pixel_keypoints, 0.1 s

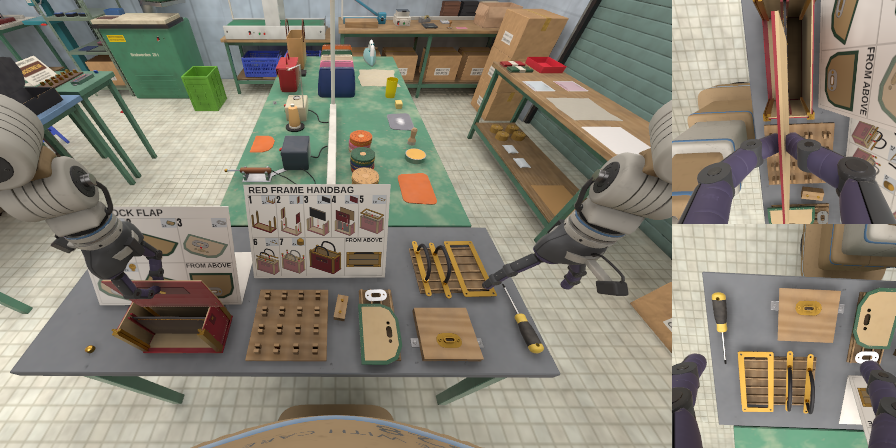R 361 111 480, 0 67 75, -100 0 0, 126, tips 0 -74 146, 0 74 147. L -341 114 484, 1 66 75, 0 -75 66, 0, tips 0 7 145, 0 -7 146. Base. Head 0 48. Camera 734, 0 -67 -74

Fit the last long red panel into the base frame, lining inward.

R734529499729587499652587499t500500500i500500500 L240553466293600472288615471t500482490i500526484 B500500500
